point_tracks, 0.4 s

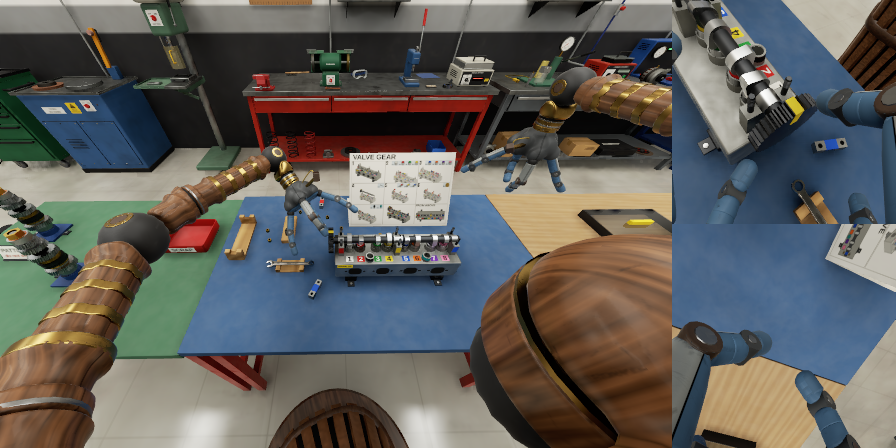R 582 -140 754, 0 70 71, 37 -66 65, 39, tips 0 -29 179, 145 0 158, 0 29 178, -140 0 163. L -37 21 731, 58 82 2, 1 2 -100, 86, tips 0 53 178, 119 0 176, 0 -53 179, -119 0 175. Base. Head -20 45. Camera 699, 0 -70 -71
0: (530.1, 147.9, 0.668)
1: (509.2, 186.3, 0.735)
2: (506.9, 176.8, 0.773)
3: (0.000, -0.029, 0.179)
4: (0.145, 0.000, 0.158)
5: (0.000, 0.029, 0.178)
6: (-0.140, 0.000, 0.163)
10: (302.1, 199.4, 0.728)
11: (322.9, 230.4, 0.678)
12: (324.1, 228.8, 0.784)
13: (0.000, 0.053, 0.178)
14: (0.119, 0.000, 0.176)
15: (0.000, -0.053, 0.179)
16: (-0.119, 0.000, 0.175)
base: (0.000, 0.000, 0.000)
head: (-0.353, 0.789)

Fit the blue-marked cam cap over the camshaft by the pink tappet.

0: (530.1, 148.0, 0.669)
1: (509.2, 186.4, 0.735)
2: (506.9, 176.9, 0.773)
6: (-0.146, 0.000, 0.157)
10: (301.3, 188.9, 0.696)
11: (321.9, 223.8, 0.659)
12: (321.1, 219.8, 0.769)
13: (0.000, 0.056, 0.179)
14: (0.144, 0.000, 0.159)
15: (0.000, -0.055, 0.179)
16: (-0.144, 0.000, 0.159)
